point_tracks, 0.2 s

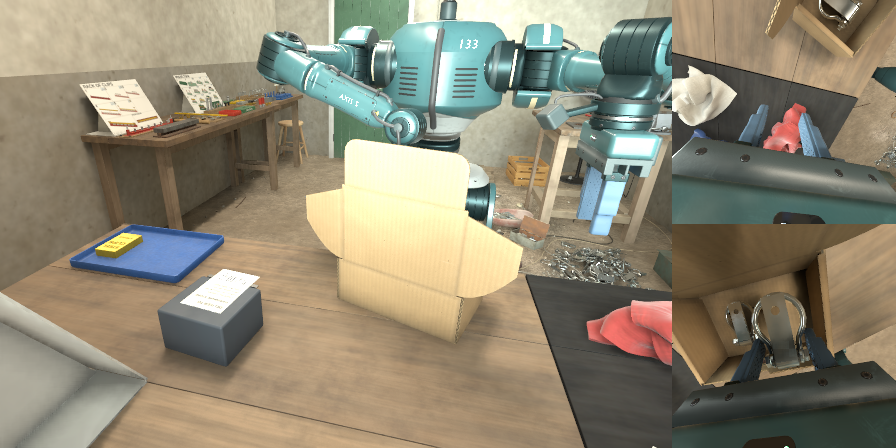R 110 27 757, -6 95 32, -83 -22 52, 55. L 346 -8 533, 0 92 39, 24 -38 89, 44. Base. Camera 442, 1 -91 -40
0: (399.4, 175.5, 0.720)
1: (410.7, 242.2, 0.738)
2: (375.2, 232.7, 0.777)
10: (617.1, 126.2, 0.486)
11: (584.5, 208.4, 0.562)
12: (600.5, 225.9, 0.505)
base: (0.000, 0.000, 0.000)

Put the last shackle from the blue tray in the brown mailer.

0: (403.8, 198.2, 0.729)
1: (412.6, 262.8, 0.750)
2: (381.9, 253.9, 0.783)
10: (617.1, 125.6, 0.486)
11: (584.5, 207.9, 0.562)
12: (600.4, 225.3, 0.505)
